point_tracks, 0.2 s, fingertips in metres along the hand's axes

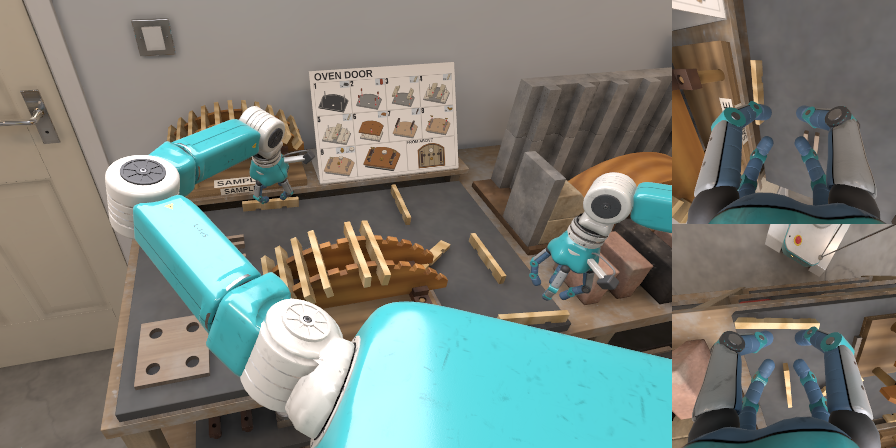R 415 122 851, -14 77 62, -80 -46 38, 37, tips 0 -25 123, 25 0 123, 0 25 123, -25 0 123. L -146 -79 1028, -2 47 88, 83 50 -25, 41, tips 0 27 123, 27 0 123, 0 -27 123, -27 0 123. Base. Camera 1551, 3 -77 -64
0: (580.9, 239.8, 0.776)
1: (564.9, 293.7, 0.840)
2: (536.0, 278.6, 0.862)
3 thumb: (0.000, -0.025, 0.123)
4 index: (0.025, 0.000, 0.123)
5 middle: (0.000, 0.025, 0.123)
6 ring: (-0.025, 0.000, 0.123)
10: (266.2, 158.0, 0.922)
11: (282.8, 195.4, 1.020)
12: (262.2, 182.7, 1.036)
13 thumb: (0.000, 0.027, 0.123)
14 index: (0.027, 0.000, 0.123)
15 middle: (0.000, -0.027, 0.123)
16 ring: (-0.027, 0.000, 0.123)
base: (0.000, 0.000, 0.000)

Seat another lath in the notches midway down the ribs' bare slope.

0: (578.2, 244.6, 0.791)
1: (562.3, 297.4, 0.855)
2: (534.4, 281.6, 0.878)
4 index: (0.025, 0.000, 0.124)
6 ring: (-0.025, 0.000, 0.124)
10: (265.6, 158.2, 0.967)
11: (279.2, 192.0, 1.070)
12: (259.6, 178.6, 1.082)
14 index: (0.028, 0.000, 0.123)
15 middle: (0.000, -0.028, 0.123)
